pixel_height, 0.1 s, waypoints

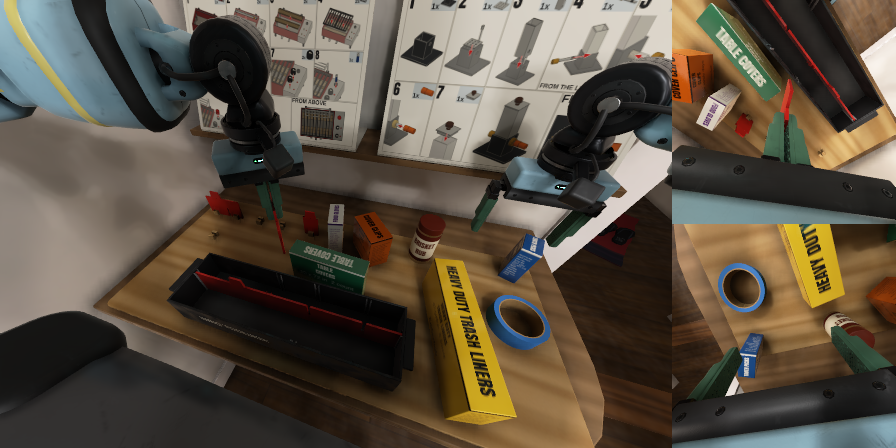R 310 280 271, 0 100 0, -95 0 30, 110. L -105 249 289, 0 100 1, -95 0 -32, 3. Base. Camera 478, 0 70 72, 100 0 0

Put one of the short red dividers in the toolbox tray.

R514230199500500500500 L283244233498546500497 B499500500
